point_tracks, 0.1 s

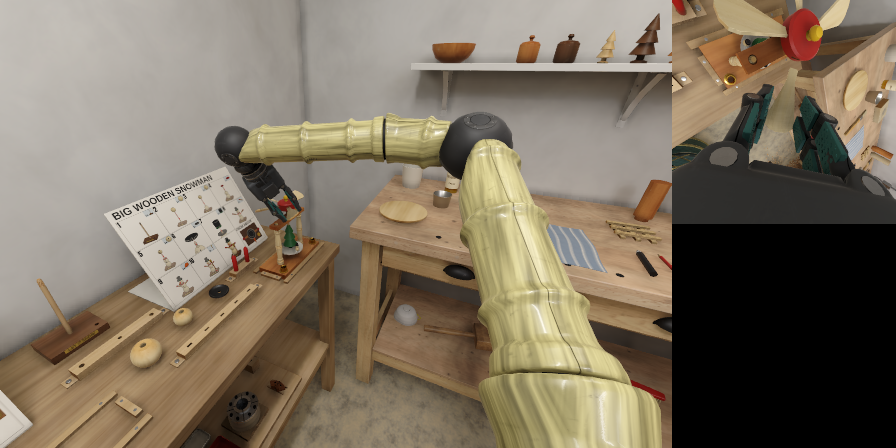R -137 -45 829, 36 54 76, 80 -60 5, 38. Base. Head -31 28. Camera 1412, 0 -88 -48
0: (262.2, 178.6, 0.738)
1: (277.4, 212.9, 0.828)
2: (294.1, 200.6, 0.831)
base: (0.000, 0.000, 0.000)
head: (-0.537, 0.496)

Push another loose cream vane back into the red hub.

0: (262.7, 178.2, 0.743)
1: (283.0, 208.3, 0.834)
2: (288.7, 204.0, 0.835)
head: (-0.535, 0.497)
